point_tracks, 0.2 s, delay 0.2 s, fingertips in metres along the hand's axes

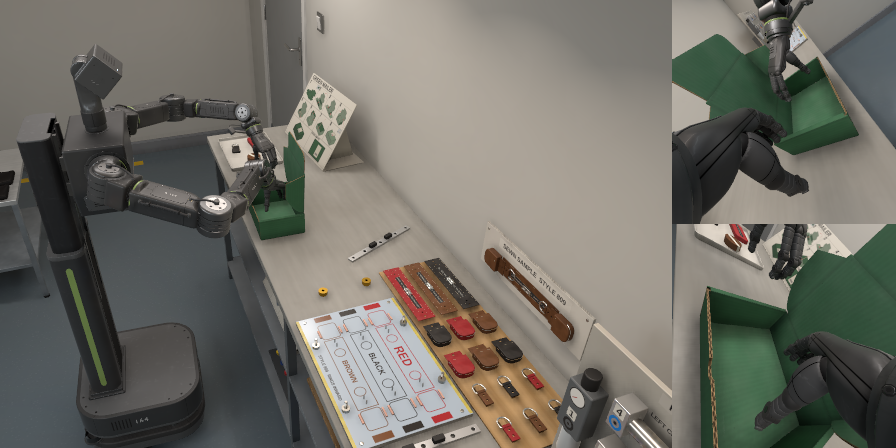R -213 -75 1998, 0 83 56, 47 -49 73, 81, tips 13 -9 104, 17 87 105, 3 87 106, -11 88 102, -24 86 87. L -270 -217 2138, 4 86 50, -64 -37 68, 60, tips 13 -2 105, 17 -75 105, 3 -75 105, -10 -75 102, -23 -75 92. Base. Camera 1947, 1 -83 -55
0: (271.3, 170.9, 1.931)
1: (265.3, 208.3, 1.961)
2: (281.3, 194.7, 2.035)
3 thumb: (0.013, -0.009, 0.104)
4 index: (0.017, 0.087, 0.105)
5 middle: (0.003, 0.087, 0.106)
6 ring: (-0.011, 0.088, 0.102)
7 little: (-0.024, 0.086, 0.087)
10: (258.7, 134.1, 2.077)
11: (256.3, 161.3, 2.165)
12: (268.3, 167.8, 2.110)
13 thumb: (0.013, -0.002, 0.105)
14 index: (0.017, -0.075, 0.105)
15 middle: (0.003, -0.075, 0.105)
16 ring: (-0.010, -0.075, 0.102)
17 little: (-0.023, -0.075, 0.092)
base: (0.000, 0.000, 0.000)

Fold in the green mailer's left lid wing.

0: (273.6, 189.3, 1.979)
1: (267.7, 225.6, 2.008)
2: (282.6, 211.9, 2.083)
3 thumb: (0.013, -0.010, 0.104)
4 index: (0.017, 0.089, 0.104)
5 middle: (0.003, 0.090, 0.106)
6 ring: (-0.011, 0.090, 0.102)
7 little: (-0.024, 0.087, 0.086)
10: (265.9, 125.8, 2.121)
11: (262.3, 152.9, 2.206)
12: (275.2, 158.3, 2.160)
13 thumb: (0.013, -0.004, 0.105)
14 index: (0.017, -0.072, 0.105)
15 middle: (0.003, -0.072, 0.105)
16 ring: (-0.010, -0.072, 0.102)
